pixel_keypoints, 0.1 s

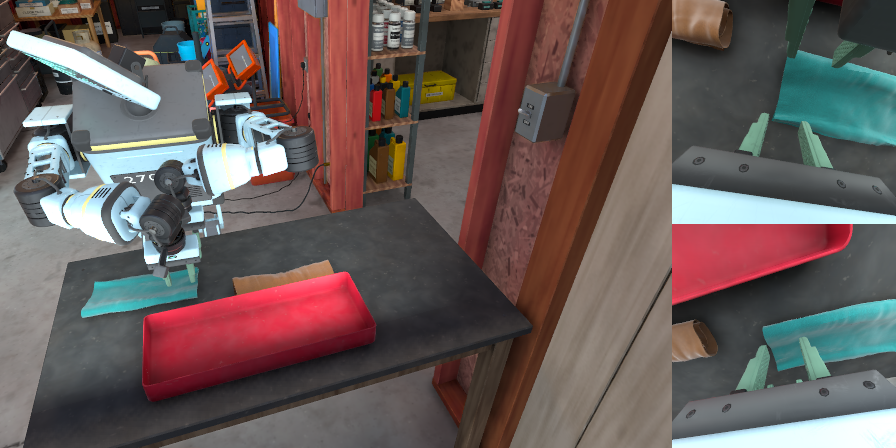R -370 129 1078, -7 70 71, -96 14 -23, 43. L -379 78 1160, 6 92 40, -97 15 -20, 42. Base. Camera 782, 0 -82 -57

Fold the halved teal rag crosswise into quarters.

R344529511366574509340582510 L343479500340547500365541500 B500500500
